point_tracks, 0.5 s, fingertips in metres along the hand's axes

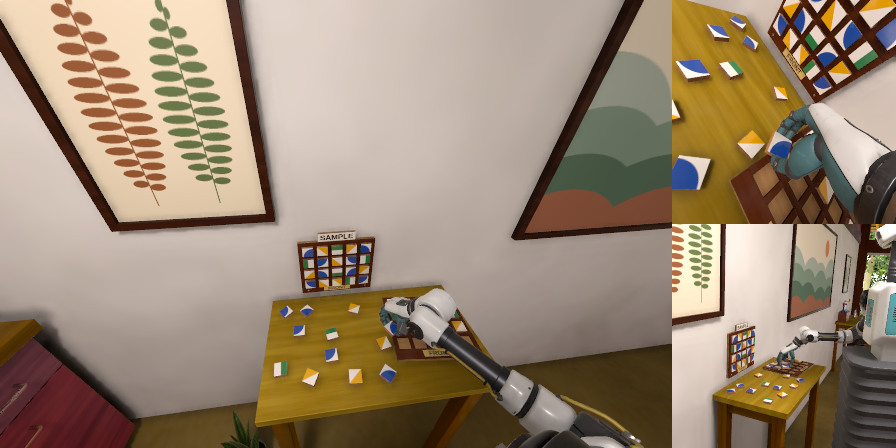R 184 336 734, 0 86 52, -57 -42 70, 33, tips 15 23 124, 24 71 125, 6 71 125, -10 42 56, -22 42 51. Base. Camera 730, 0 -86 -51
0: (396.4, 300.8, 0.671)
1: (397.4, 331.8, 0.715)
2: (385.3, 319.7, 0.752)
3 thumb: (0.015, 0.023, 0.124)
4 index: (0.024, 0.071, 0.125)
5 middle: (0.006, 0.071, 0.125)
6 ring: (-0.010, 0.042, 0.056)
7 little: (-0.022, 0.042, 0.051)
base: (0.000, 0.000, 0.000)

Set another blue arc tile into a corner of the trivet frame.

0: (403.1, 305.2, 0.664)
1: (403.2, 332.7, 0.718)
2: (391.6, 326.8, 0.735)
3 thumb: (0.015, 0.036, 0.122)
4 index: (0.023, 0.064, 0.124)
5 middle: (0.006, 0.065, 0.123)
6 ring: (-0.010, 0.043, 0.055)
7 little: (-0.021, 0.042, 0.051)
